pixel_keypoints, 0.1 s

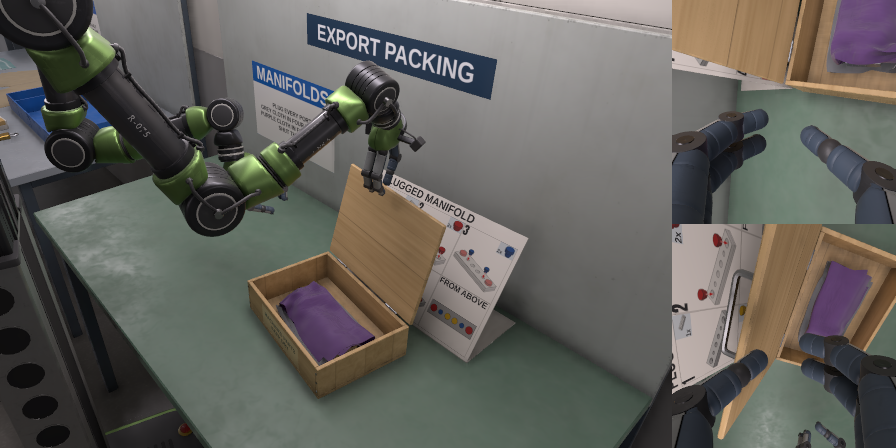R 97 -86 1102, -3 83 56, -56 45 -70, 26, tips 0 -22 146, 12 21 147, -12 21 147. L -147 -54 1263, 65 62 45, -63 76 -14, 26, tips 0 22 146, 12 -21 146, -12 -22 146. Base. Camera 871, 1 -84 -54

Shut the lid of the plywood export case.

R561349519561421518550435514t500500500i500500500m500501500 L394405506428461504438442503t500500500i500499501m500500500 B500500500
